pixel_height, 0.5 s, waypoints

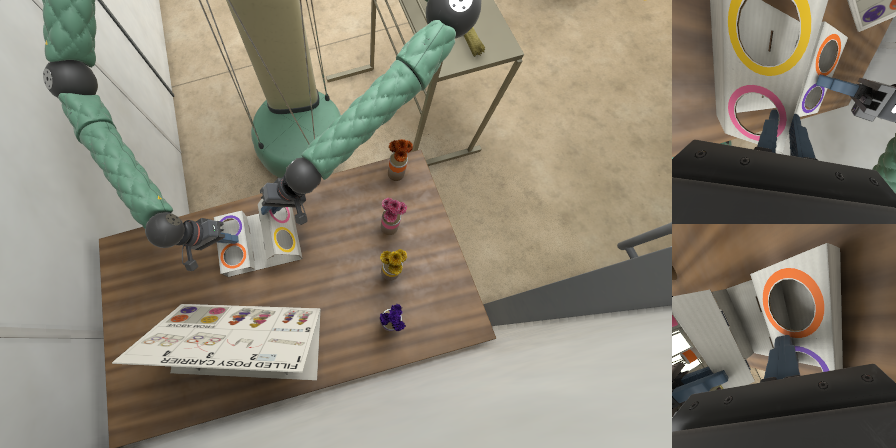R -376 987 285, 53 84 11, -82 54 -18, 0. L -263 944 358, -61 78 -12, -77 -62 -17, 16. Base. Camera 1059, -7 95 31, 100 7 0

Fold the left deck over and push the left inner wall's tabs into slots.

R233239067500500501501 L267211108502500490494 B500500500
